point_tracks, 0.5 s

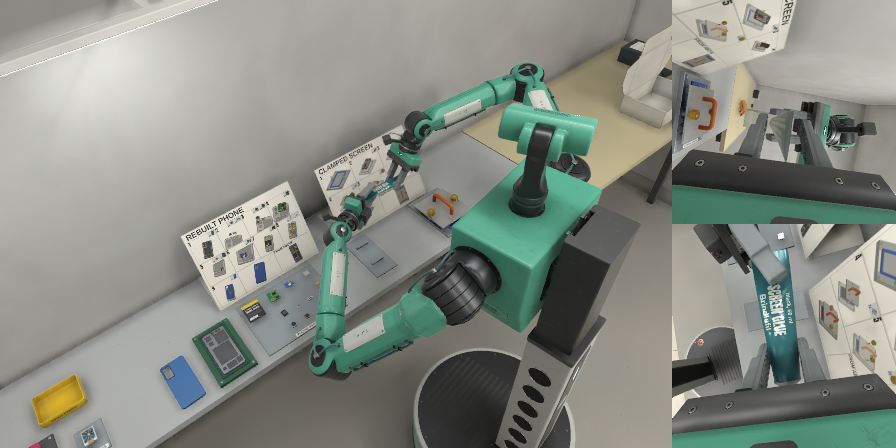R 186 -134 1669, -33 82 46, -52 -57 64, 33. L 114 -103 1643, 53 -66 53, -13 -68 -72, 40. Base. Camera 1357, -9 -70 -71
0: (406.4, 149.4, 1.614)
1: (396.8, 186.3, 1.652)
2: (387.1, 177.9, 1.686)
10: (351.3, 215.5, 1.580)
11: (369.7, 184.2, 1.622)
12: (371.3, 197.7, 1.665)
base: (0.000, 0.000, 0.000)

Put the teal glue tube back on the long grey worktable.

0: (427.7, 138.4, 1.641)
1: (417.1, 174.4, 1.681)
2: (408.3, 167.3, 1.711)
10: (351.6, 215.3, 1.580)
11: (370.0, 184.1, 1.621)
12: (371.5, 197.6, 1.665)
